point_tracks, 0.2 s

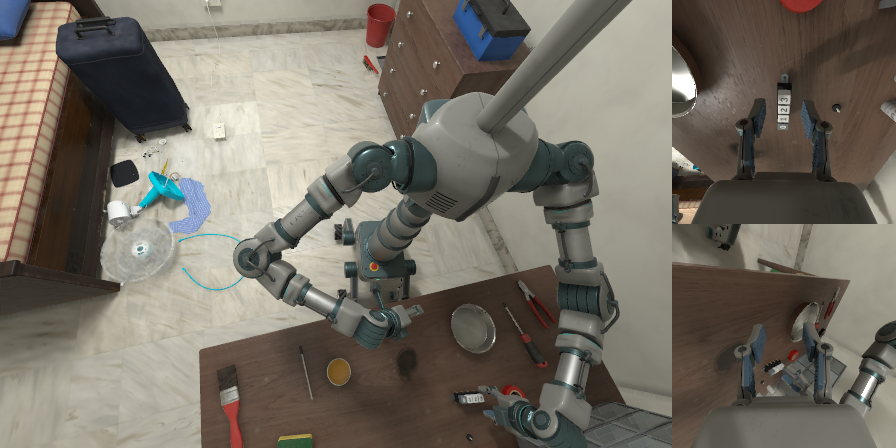R 220 267 724, 65 13 75, 65 -60 -46, 49. L 433 508 701, -9 37 92, 5 93 -37, 47. Base. Camera 1640, 7 -37 -92
0: (389.9, 320.3, 0.634)
1: (400.4, 318.3, 0.740)
2: (418.7, 308.2, 0.708)
10: (519.1, 415.2, 0.590)
11: (489.7, 414.8, 0.688)
12: (483.2, 386.8, 0.713)
base: (0.000, 0.000, 0.000)

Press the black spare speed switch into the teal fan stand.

0: (389.8, 320.3, 0.634)
1: (400.3, 318.3, 0.740)
2: (418.6, 308.2, 0.708)
10: (512.4, 411.3, 0.614)
11: (485.0, 411.6, 0.712)
12: (478.8, 384.6, 0.737)
